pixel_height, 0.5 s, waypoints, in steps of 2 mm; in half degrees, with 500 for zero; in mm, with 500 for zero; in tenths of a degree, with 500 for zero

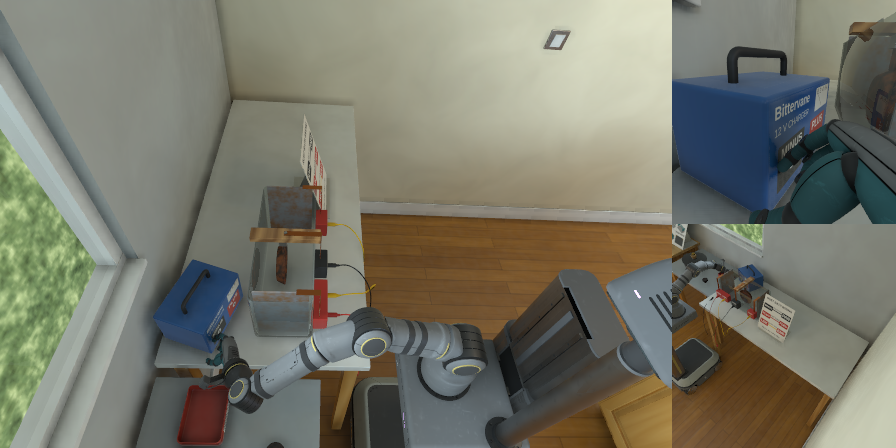R -266 1028 419, -69 69 23, 15 -18 97, 27, tips 12 10 104, 13 64 105, 6 37 62. Base. Camera 1906, 5 76 65, 100 -7 0

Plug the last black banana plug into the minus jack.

R225348440499489477502t500500500i501504501m500500500 B500500500
